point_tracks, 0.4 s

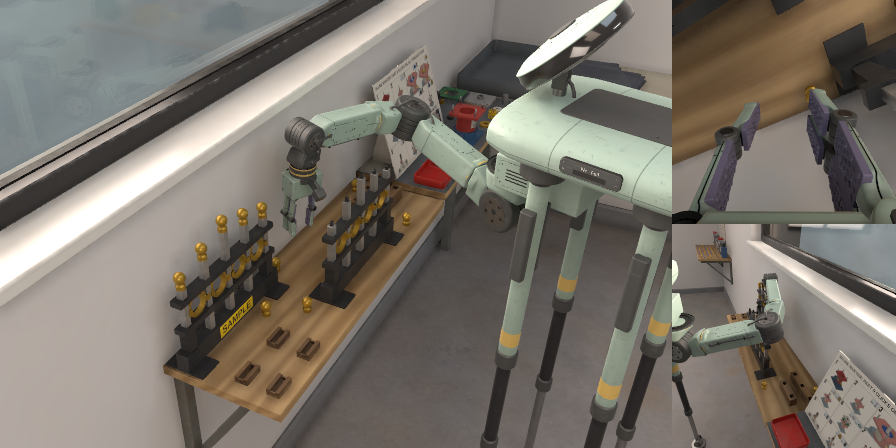R -90 -5 1748, -8 80 60, -80 31 -51, 46. Base. Camera 1096, 0 -84 -55
0: (300.9, 180.7, 1.676)
1: (309.4, 217.2, 1.764)
2: (287.4, 225.2, 1.731)
base: (0.000, 0.000, 0.000)

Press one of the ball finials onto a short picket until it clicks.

0: (288.9, 196.9, 1.698)
1: (293.7, 230.1, 1.792)
2: (277.1, 241.9, 1.747)
